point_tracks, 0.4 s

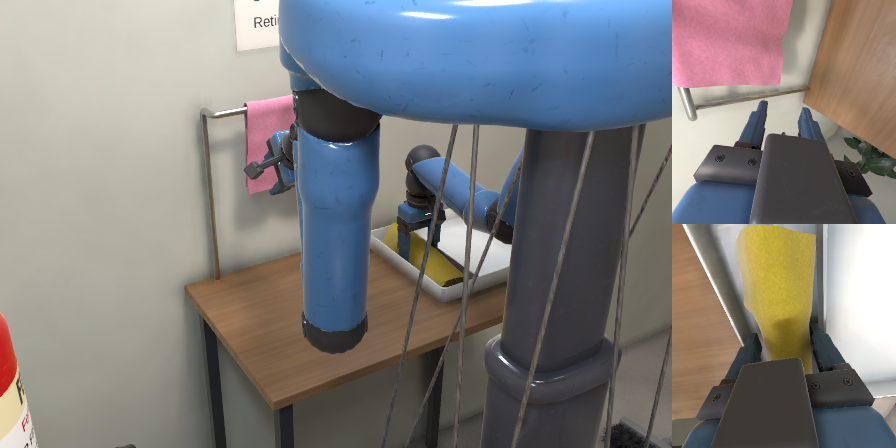R 189 63 1734, 0 89 47, 86 -23 45, 70. L -119 -92 1443, -37 26 89, 31 94 -14, 46. Base. Camera 1693, 0 -89 -46
0: (420.0, 203.6, 1.678)
1: (401.0, 255.3, 1.714)
2: (433.0, 245.5, 1.754)
10: (292.7, 153.9, 1.336)
11: (278.0, 191.3, 1.438)
12: (267.7, 159.3, 1.448)
base: (0.000, 0.000, 0.000)

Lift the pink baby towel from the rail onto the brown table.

0: (420.8, 190.3, 1.663)
1: (401.6, 242.7, 1.698)
2: (433.8, 233.2, 1.739)
10: (292.6, 153.7, 1.336)
11: (277.9, 191.0, 1.438)
12: (267.6, 159.1, 1.448)
